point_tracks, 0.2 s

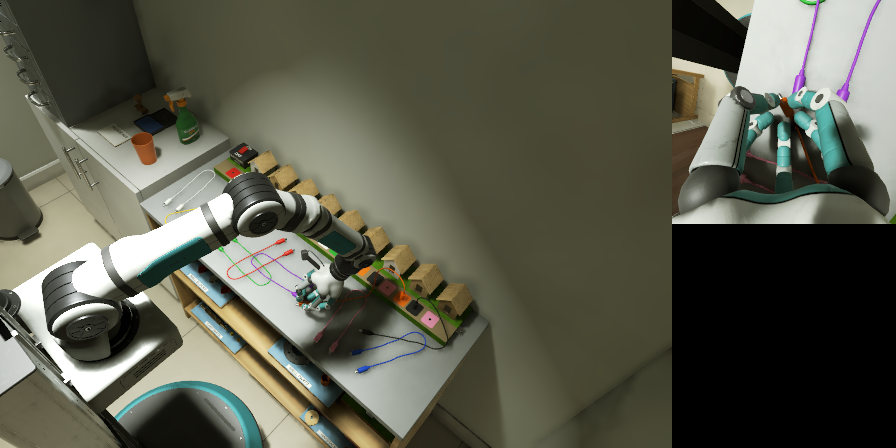R -84 219 1341, -59 58 55, 79 28 55, 28, tips 0 -22 147, 21 -7 147, 13 18 147, -13 18 146, -21 -7 147. Base. Camera 1203, 6 -64 -77
0: (330.2, 276.9, 1.274)
1: (299.0, 296.9, 1.327)
2: (312.6, 300.0, 1.354)
3: (0.000, -0.022, 0.147)
4: (0.021, -0.007, 0.147)
5: (0.013, 0.018, 0.147)
6: (-0.013, 0.018, 0.146)
7: (-0.021, -0.007, 0.147)
base: (0.000, 0.000, 0.000)

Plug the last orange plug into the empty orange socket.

0: (330.0, 278.6, 1.282)
1: (299.0, 298.4, 1.335)
2: (312.5, 301.4, 1.361)
4: (0.020, -0.007, 0.147)
5: (0.013, 0.018, 0.146)
7: (-0.020, -0.007, 0.147)
